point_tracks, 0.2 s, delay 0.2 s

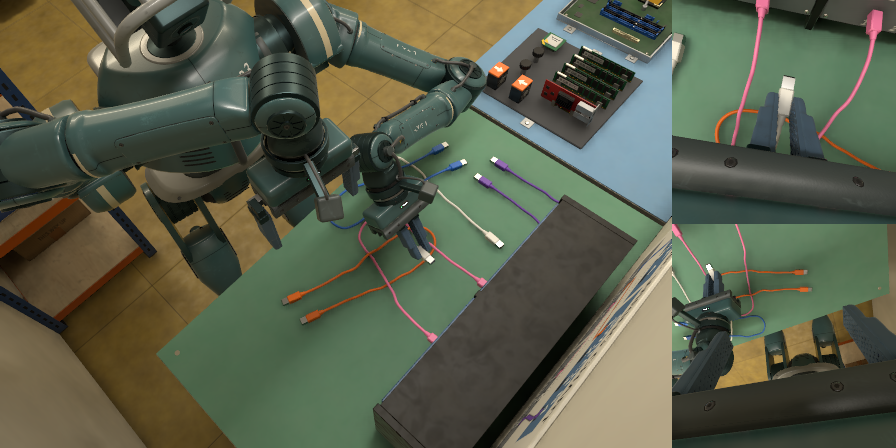R -29 -16 675, 9 49 87, -79 56 -23, 110. L 148 43 951, 45 75 48, -74 61 -27, 13. Base. Camera 1807, -9 -48 -87
0: (297.7, 153.2, 0.570)
1: (352.3, 182.1, 0.690)
2: (269.5, 239.8, 0.659)
10: (391.1, 194.6, 0.894)
11: (411.8, 253.0, 0.947)
12: (424.7, 241.5, 0.956)
base: (0.000, 0.000, 0.000)

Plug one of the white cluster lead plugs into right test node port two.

0: (297.5, 153.0, 0.570)
1: (352.2, 181.8, 0.690)
2: (269.4, 239.6, 0.659)
10: (358.3, 243.0, 0.858)
11: (385.9, 298.0, 0.912)
12: (394.0, 290.1, 0.918)
